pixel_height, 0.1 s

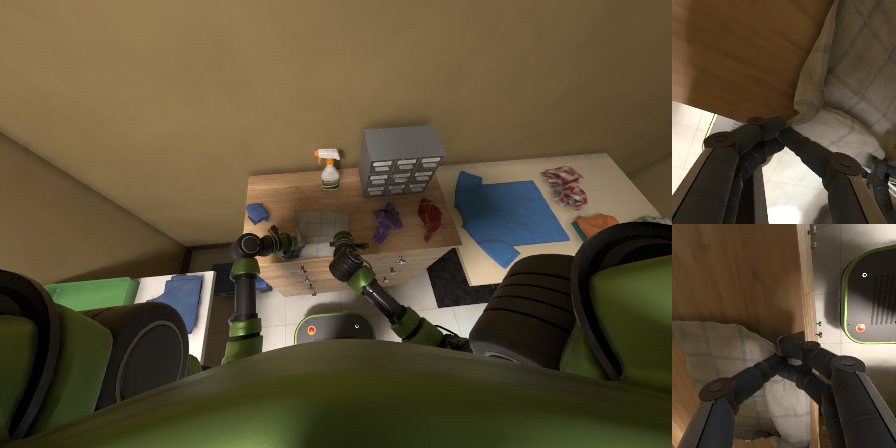R 23 808 310, -1 97 25, 3 25 -97, 0, tips 0 -5 142, 12 5 144, -12 -1 144. L -150 809 293, 22 97 12, 86 -25 45, 0, tips 0 4 145, 12 -7 146, -12 -5 147. Base. Camera 1015, 0 89 46, 100 0 0

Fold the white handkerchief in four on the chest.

R341248192485500499500t500513493i500490495m500489494 L297252193494510514500t500480488i500515493m500516491 B500500500
